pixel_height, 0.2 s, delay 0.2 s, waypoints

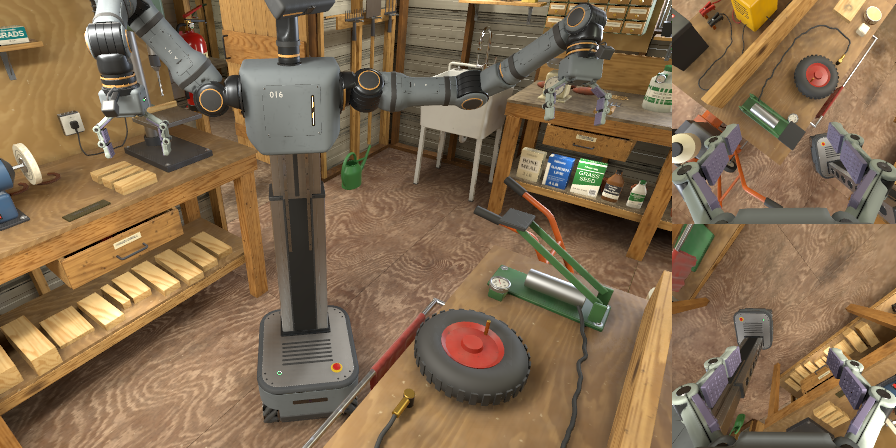R -429 365 867, 0 100 0, -99 0 -11, 106. L 540 328 952, -10 86 -50, -99 -11 0, 106. Camera 814, 0 53 85, 100 1 0

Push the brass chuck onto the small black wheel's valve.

R138154449500500500500 L579148480486507496500
